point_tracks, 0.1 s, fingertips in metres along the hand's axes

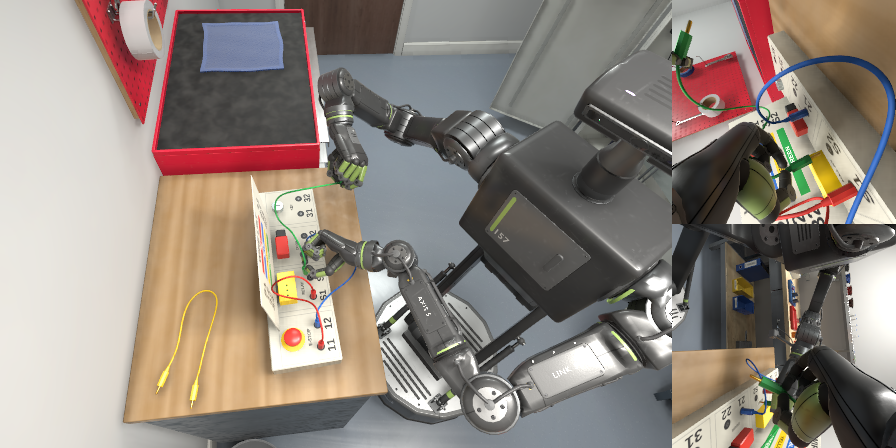R 5 -85 902, -41 84 35, 74 54 -41, 0, tips 18 37 106, 19 55 108, 7 45 63, -10 42 56, -22 42 51. L -76 93 871, -86 51 9, 41 78 -48, 0, tips 18 -35 107, 19 -54 108, 7 -45 63, -10 -43 56, -22 -42 51. Base. Camera 901, 6 -52 -85
0: (359.8, 138.2, 0.860)
1: (333.8, 183.9, 0.906)
2: (340.3, 188.2, 0.898)
3 thumb: (0.018, 0.037, 0.106)
4 index: (0.019, 0.055, 0.108)
5 middle: (0.007, 0.045, 0.063)
6 ring: (-0.010, 0.042, 0.056)
7 little: (-0.022, 0.042, 0.051)
10: (347.1, 237.7, 0.861)
11: (302.3, 268.9, 0.866)
12: (299.0, 261.4, 0.876)
13 thumb: (0.018, -0.035, 0.107)
14 index: (0.019, -0.054, 0.108)
15 middle: (0.007, -0.045, 0.063)
16 ring: (-0.010, -0.043, 0.056)
17 little: (-0.022, -0.042, 0.051)
base: (0.000, 0.000, 0.000)

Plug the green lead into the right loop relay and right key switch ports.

0: (359.9, 138.2, 0.860)
1: (334.0, 183.9, 0.906)
2: (340.4, 188.3, 0.898)
3 thumb: (0.018, 0.042, 0.104)
4 index: (0.020, 0.050, 0.105)
10: (350.2, 238.7, 0.864)
11: (305.6, 269.8, 0.869)
12: (302.2, 262.4, 0.879)
13 thumb: (0.018, -0.041, 0.103)
14 index: (0.020, -0.048, 0.105)
